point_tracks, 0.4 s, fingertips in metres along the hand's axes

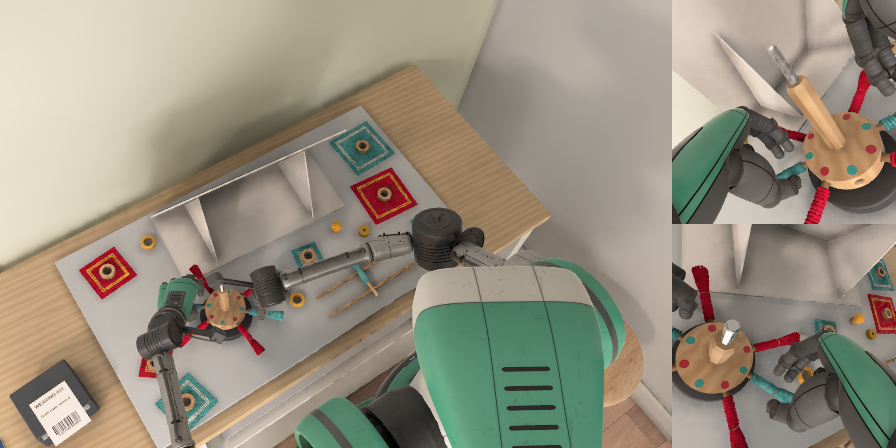R -154 174 1454, -13 70 70, 8 -70 71, 28, tips 15 25 125, 24 68 126, 6 68 125, -10 40 66, -22 39 59. L -300 167 1466, 1 28 96, -5 96 -28, 27, tips 15 -26 125, 23 -68 126, 6 -68 126, -10 -40 66, -21 -39 60. Base. Camera 2261, 8 -47 -88
0: (265.4, 268.3, 1.370)
1: (260.4, 314.2, 1.437)
2: (263.9, 296.6, 1.471)
3 thumb: (0.015, 0.025, 0.125)
4 index: (0.024, 0.068, 0.126)
5 middle: (0.006, 0.068, 0.125)
6 ring: (-0.010, 0.040, 0.066)
7 little: (-0.022, 0.039, 0.059)
10: (181.8, 291.4, 1.351)
11: (193.0, 312.5, 1.460)
12: (195.3, 290.6, 1.473)
13 thumb: (0.015, -0.026, 0.125)
14 index: (0.023, -0.068, 0.126)
15 middle: (0.006, -0.068, 0.126)
16 ring: (-0.010, -0.040, 0.066)
17 little: (-0.021, -0.039, 0.060)
base: (0.000, 0.000, 0.000)

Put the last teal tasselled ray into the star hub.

0: (293.5, 253.4, 1.358)
1: (291.8, 299.8, 1.428)
2: (289.2, 282.0, 1.460)
4 index: (0.024, 0.067, 0.126)
7 little: (-0.021, 0.039, 0.059)
10: (170.7, 271.6, 1.312)
11: (182.6, 295.1, 1.421)
12: (186.0, 272.8, 1.434)
13 thumb: (0.015, -0.025, 0.125)
15 middle: (0.006, -0.067, 0.126)
